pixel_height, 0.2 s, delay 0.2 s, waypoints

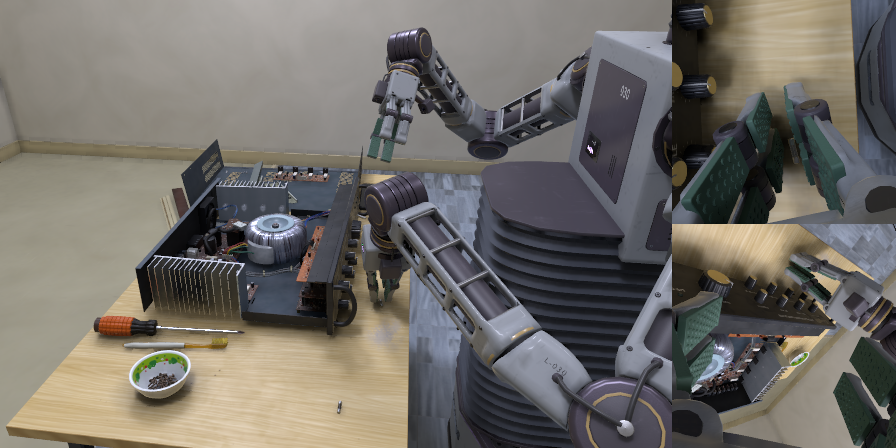R 100 329 1002, -24 73 -64, 17 -62 -77, 94. L 83 529 810, -3 91 41, 100 0 8, 14. Camera 558, 0 45 89, 100 0 0

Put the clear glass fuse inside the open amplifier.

R386154219523469526451 L389253119500500500500
